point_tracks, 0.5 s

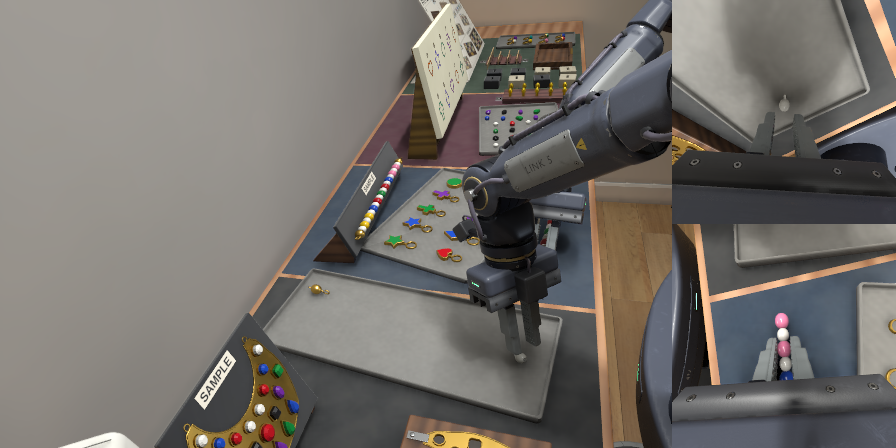R 343 64 908, -15 99 3, -87 -15 46, 15. L 253 157 727, 24 92 30, 91 -32 27, 21. Base. Camera 1440, -14 -84 -53
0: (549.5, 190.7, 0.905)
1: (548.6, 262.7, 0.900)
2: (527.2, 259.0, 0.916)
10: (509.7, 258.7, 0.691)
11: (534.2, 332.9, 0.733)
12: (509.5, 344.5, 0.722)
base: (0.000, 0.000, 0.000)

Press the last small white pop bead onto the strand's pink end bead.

0: (549.6, 190.7, 0.905)
1: (544.0, 261.9, 0.904)
2: (531.6, 259.8, 0.913)
10: (510.0, 268.3, 0.699)
11: (534.0, 341.2, 0.741)
12: (509.5, 352.7, 0.730)
